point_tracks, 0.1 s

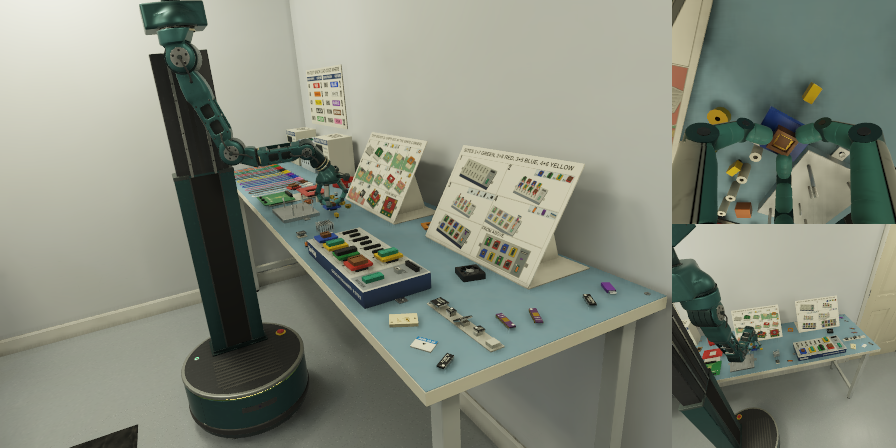R -18 -70 1701, 11 94 32, -93 21 -31, 29, tips 0 -23 135, 20 12 136, -19 11 136. Base. Camera 509, -11 -94 -32
0: (326.7, 174.6, 1.663)
1: (336.2, 203.6, 1.709)
2: (324.4, 206.1, 1.694)
3: (0.000, -0.023, 0.135)
4: (0.020, 0.012, 0.136)
5: (-0.019, 0.011, 0.136)
base: (0.000, 0.000, 0.000)

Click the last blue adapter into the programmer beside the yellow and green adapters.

0: (328.2, 167.0, 1.630)
1: (335.6, 197.3, 1.673)
2: (327.3, 198.9, 1.662)
3: (0.000, -0.022, 0.134)
4: (0.017, 0.010, 0.134)
5: (-0.016, 0.009, 0.134)
